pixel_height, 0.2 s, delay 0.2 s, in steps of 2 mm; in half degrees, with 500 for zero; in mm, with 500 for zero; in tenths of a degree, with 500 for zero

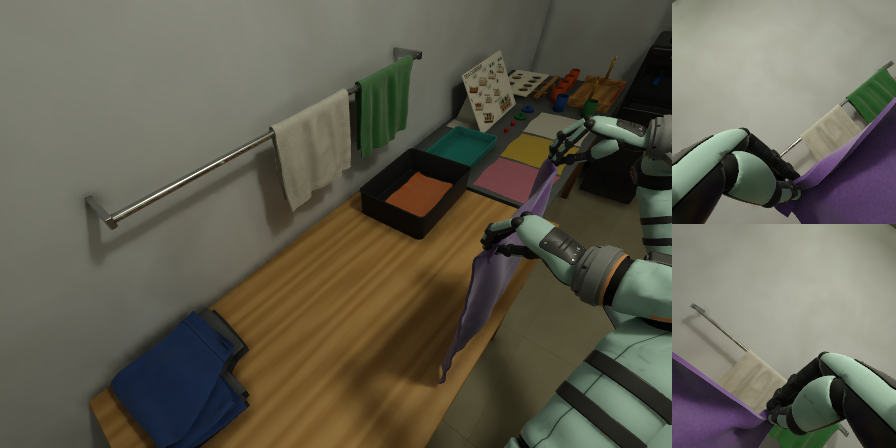R 352 339 498, -59 76 28, -59 -64 50, 0, tips 10 32 105, 18 38 104, 7 44 106. L 196 359 325, -33 76 56, 56 64 -53, 0, tips 12 -31 106, 18 -43 106, 2 -43 106. Base. Camera 1644, -6 68 73, 100 9 0

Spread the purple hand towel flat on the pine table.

R542170636498500498500t507532484i497484491m497488493 L482254627499500498500t506465481i497523488m502512493 B500500500
